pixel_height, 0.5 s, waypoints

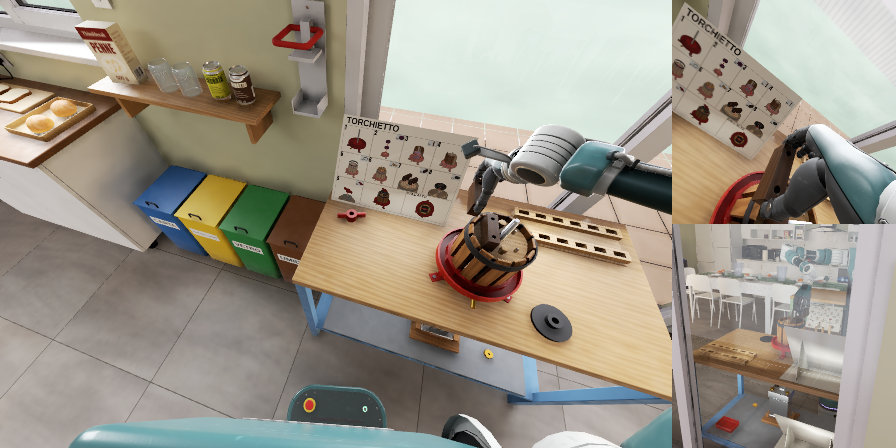R 341 457 418, 0 100 0, 32 0 95, 83, tips 16 -2 125, 21 96 126, 4 96 125, -13 92 122, -28 93 108. Base. Camera 742, 0 81 58, 100 0 0

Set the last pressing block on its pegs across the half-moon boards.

R541209305500497500485t499520501i500490502m500492500r500500500l500501500 B500500500
